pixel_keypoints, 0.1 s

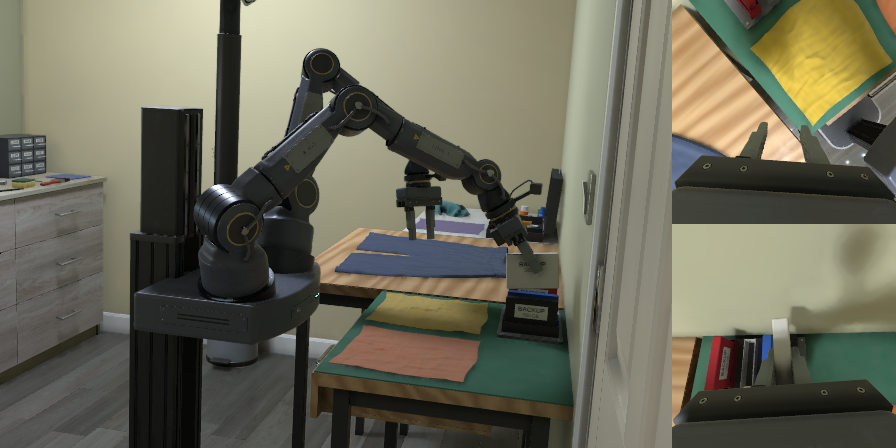R 428 90 1736, 53 85 3, -19 15 -97, 19. L 216 28 2045, 6 100 -2, -86 4 -51, 46. Base. Camera 1305, 5 -99 -16

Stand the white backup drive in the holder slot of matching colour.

R670483529699549522698552533 B500500500
